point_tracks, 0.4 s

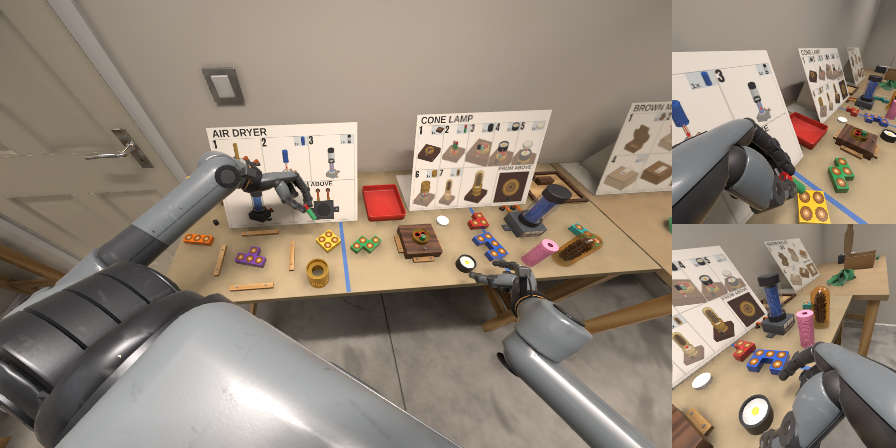R 393 124 581, -30 -7 95, 94 -20 28, 43, tips 17 6 123, 27 87 125, 6 44 75, -13 41 67. L -85 -50 606, 55 73 41, -49 68 -54, 4, tips 16 -36 123, 24 -56 124, 6 -57 124, -14 -43 56. Base. Head 28 52. Camera 587, 0 -62 -79
0: (540.8, 286.1, 0.467)
1: (477.3, 273.8, 0.573)
2: (495.4, 267.6, 0.590)
3: (0.017, 0.006, 0.123)
4: (0.027, 0.087, 0.125)
5: (0.006, 0.044, 0.075)
6: (-0.013, 0.041, 0.067)
10: (274.2, 167.7, 0.556)
11: (301.1, 207.4, 0.599)
12: (306.2, 201.6, 0.612)
13: (0.016, -0.036, 0.123)
14: (0.024, -0.056, 0.124)
15: (0.006, -0.057, 0.124)
16: (-0.014, -0.043, 0.056)
base: (0.000, 0.000, 0.000)
head: (0.496, 0.905)

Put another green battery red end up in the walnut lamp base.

6: (-0.013, 0.040, 0.067)
10: (320.6, 168.7, 0.541)
11: (339.9, 210.1, 0.594)
12: (343.9, 205.5, 0.604)
13: (0.018, -0.050, 0.119)
14: (0.023, -0.049, 0.122)
15: (0.006, -0.050, 0.120)
16: (-0.013, -0.042, 0.056)
